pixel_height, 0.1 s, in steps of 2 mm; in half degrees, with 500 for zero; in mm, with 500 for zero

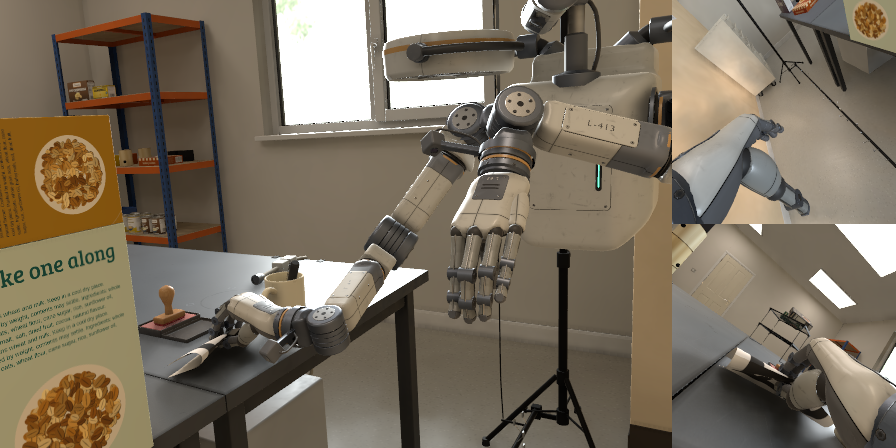R -224 358 951, -66 64 41, -53 -77 34, 0, tips 16 43 123, 21 57 125, 4 56 125, -12 51 122, -27 53 109. L 150 205 641, 0 100 0, 54 0 84, 96, tips 15 12 123, 21 -106 124, 4 -106 125, -13 -107 122, -28 -104 102. Camera 1136, -1 17 98, 100 7 0

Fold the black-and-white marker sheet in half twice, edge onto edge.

R226344385495500492500t500505498i499495498m500498499r500501500l500500500
